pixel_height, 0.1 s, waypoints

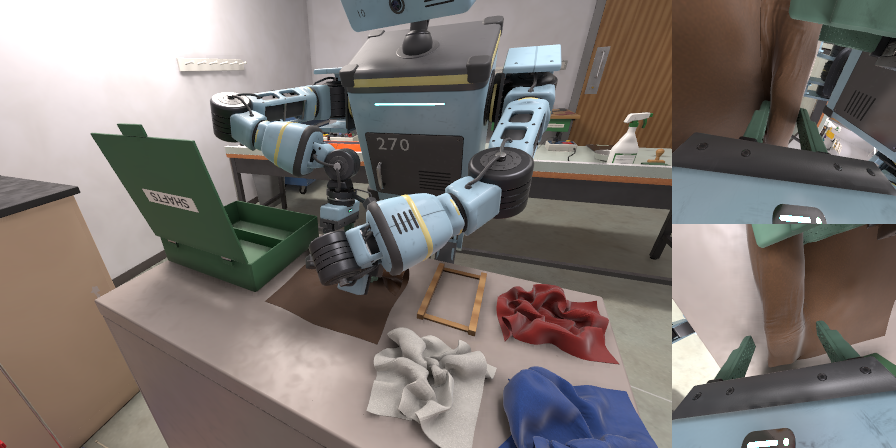R -12 385 639, -9 98 -15, -46 -18 -87, 86. L 66 386 569, 39 58 72, 28 -82 50, 38. Base. Camera 420, -2 44 90, 100 5 0

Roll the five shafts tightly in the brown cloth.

R338254025500500500495 L373265035499501500495 B500501500
